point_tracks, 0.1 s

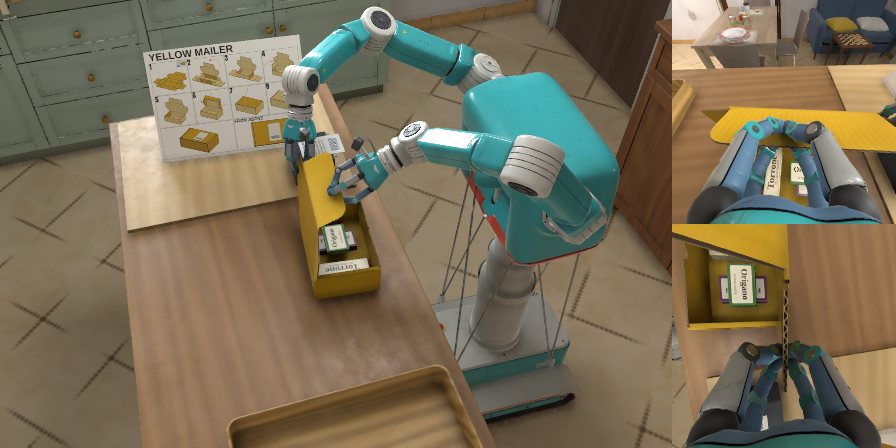R -91 -135 1717, -4 93 35, -82 -23 52, 0, tips 0 -7 122, 6 0 123, 0 6 123, -8 0 122. L -6 -71 1532, -85 47 21, -49 -87 -4, 2, tips 0 5 122, 6 0 123, 0 -10 120, -10 0 120. Base. Camera 1329, -2 -68 -73
0: (298.9, 119.3, 1.674)
1: (301.1, 168.6, 1.712)
2: (294.5, 167.0, 1.722)
3: (0.000, -0.007, 0.122)
4: (0.006, 0.000, 0.123)
5: (0.000, 0.006, 0.123)
6: (-0.008, 0.000, 0.122)
10: (380.1, 163.4, 1.506)
11: (330.0, 186.2, 1.532)
12: (334.8, 194.8, 1.533)
13: (0.000, 0.005, 0.122)
14: (0.006, 0.000, 0.123)
15: (0.000, -0.010, 0.120)
16: (-0.010, 0.000, 0.120)
base: (0.000, 0.000, 0.000)

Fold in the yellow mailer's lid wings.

0: (299.3, 119.5, 1.674)
1: (301.5, 168.8, 1.710)
2: (295.0, 167.2, 1.721)
3: (0.000, 0.016, 0.103)
4: (-0.032, 0.003, 0.084)
5: (0.000, -0.033, 0.081)
6: (0.030, 0.003, 0.084)
10: (379.8, 163.0, 1.507)
11: (329.2, 184.9, 1.532)
12: (334.9, 195.1, 1.533)
13: (0.000, 0.008, 0.122)
14: (0.009, 0.000, 0.123)
15: (0.000, -0.013, 0.120)
16: (-0.013, 0.000, 0.120)
